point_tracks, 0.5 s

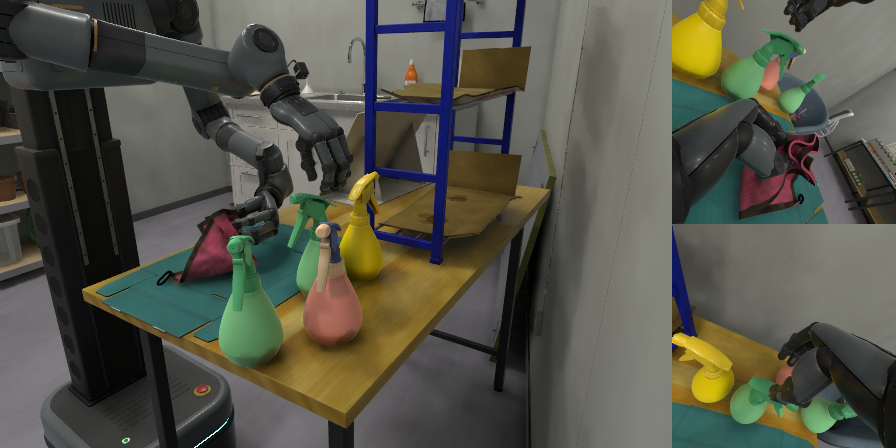R -19 -80 783, 9 88 46, 74 25 -62, 41, tips 17 18 123, 26 76 125, 6 76 125, -15 76 121. L -202 7 930, -70 40 -59, -71 -40 58, 2, tips 14 -28 123, 23 -47 124, 6 -48 125, -12 -45 120. Base. Camera 413, -1 -94 -34
0: (315.5, 102.5, 0.728)
1: (310.6, 171.6, 0.802)
2: (337.3, 178.3, 0.764)
3: (0.017, 0.018, 0.123)
4: (0.026, 0.076, 0.125)
5: (0.006, 0.076, 0.125)
6: (-0.015, 0.076, 0.121)
10: (279.4, 203.6, 1.001)
11: (229.2, 224.2, 0.937)
12: (235.8, 228.9, 0.924)
13: (0.014, -0.028, 0.123)
14: (0.023, -0.047, 0.124)
15: (0.006, -0.048, 0.125)
16: (-0.012, -0.045, 0.120)
base: (0.000, 0.000, 0.000)

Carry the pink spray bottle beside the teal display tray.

0: (359.7, 69.4, 0.663)
1: (319.5, 148.1, 0.709)
2: (372.8, 159.5, 0.684)
3: (0.017, 0.006, 0.123)
4: (0.027, 0.087, 0.125)
5: (0.006, 0.088, 0.125)
6: (-0.016, 0.088, 0.121)
10: (279.5, 203.6, 1.001)
11: (229.7, 224.3, 0.936)
12: (235.6, 228.5, 0.925)
13: (0.019, -0.045, 0.118)
14: (0.022, -0.038, 0.119)
15: (0.006, -0.043, 0.122)
base: (0.000, 0.000, 0.001)
